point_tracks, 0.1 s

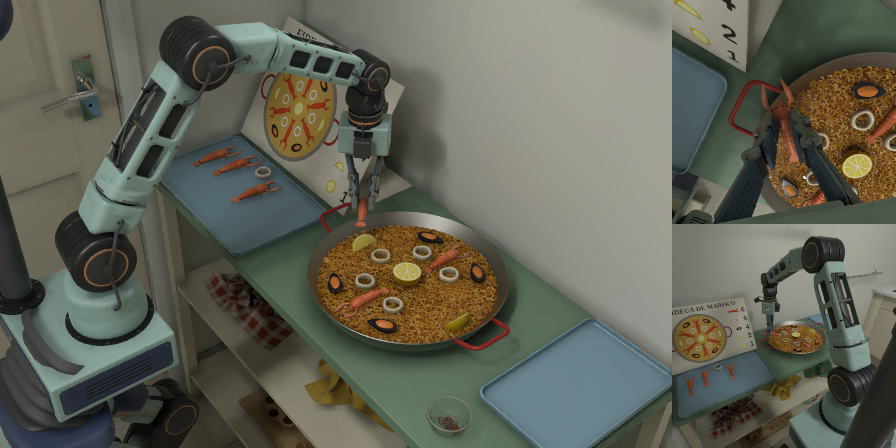R 54 -50 1715, 0 79 62, 99 8 -11, 18. Base. Camera 1898, 0 -79 -61
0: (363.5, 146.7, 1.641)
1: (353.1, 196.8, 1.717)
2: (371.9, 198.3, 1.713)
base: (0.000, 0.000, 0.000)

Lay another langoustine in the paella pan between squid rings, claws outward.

0: (382.9, 157.5, 1.630)
1: (372.6, 208.4, 1.704)
2: (389.3, 208.2, 1.704)
